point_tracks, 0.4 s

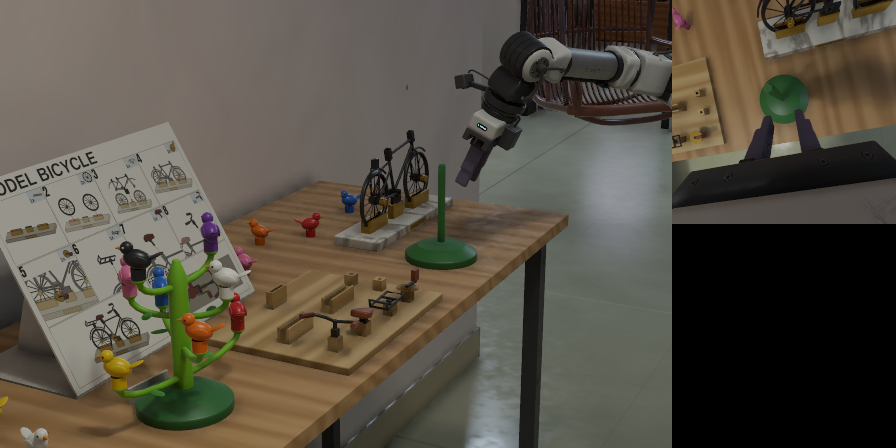R 221 -81 1870, -36 82 46, 48 -26 84, 30. Camera 637, -2 -95 -30
0: (497.5, 112.5, 1.815)
1: (461.3, 177.7, 1.849)
2: (472.9, 171.0, 1.891)

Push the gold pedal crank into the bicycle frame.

0: (450.3, 126.1, 1.758)
1: (434.1, 202.0, 1.776)
2: (446.7, 195.0, 1.819)
